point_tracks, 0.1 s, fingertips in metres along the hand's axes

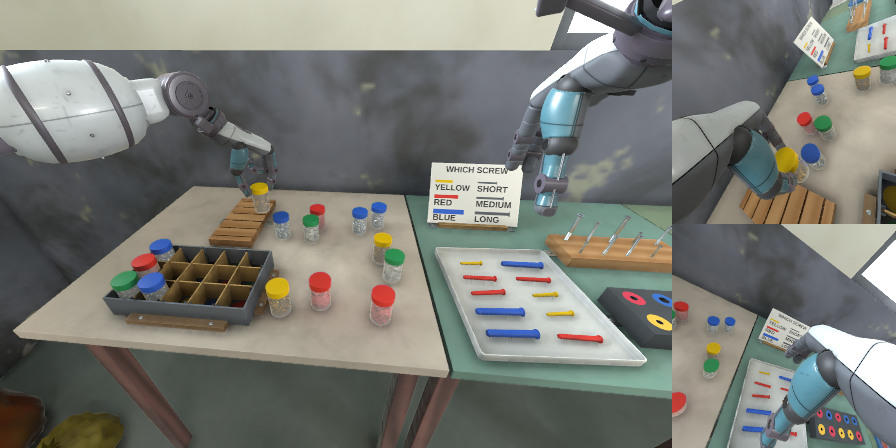R 269 -63 366, 0 84 55, 32 -52 79, 119, tips 21 -14 152, 30 130 154, 6 130 155. L -200 -98 692, 0 83 55, -77 35 -54, 22, tips 21 -27 153, 22 -85 155, 9 -54 82. Camera 454, 0 -84 -55
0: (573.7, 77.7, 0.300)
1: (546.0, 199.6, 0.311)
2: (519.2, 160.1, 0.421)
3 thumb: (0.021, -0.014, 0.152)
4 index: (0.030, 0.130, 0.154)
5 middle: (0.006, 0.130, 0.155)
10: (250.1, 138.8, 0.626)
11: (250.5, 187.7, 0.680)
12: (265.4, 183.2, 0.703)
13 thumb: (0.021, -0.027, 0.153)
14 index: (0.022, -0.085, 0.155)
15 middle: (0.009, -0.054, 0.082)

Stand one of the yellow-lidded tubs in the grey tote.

0: (574.2, 77.5, 0.300)
1: (546.4, 199.6, 0.311)
2: (519.6, 160.0, 0.421)
10: (229.6, 143.7, 0.590)
11: (234.7, 194.1, 0.648)
12: (245.2, 191.0, 0.663)
13 thumb: (0.023, -0.045, 0.149)
14 index: (0.025, -0.067, 0.150)
15 middle: (0.009, -0.055, 0.079)
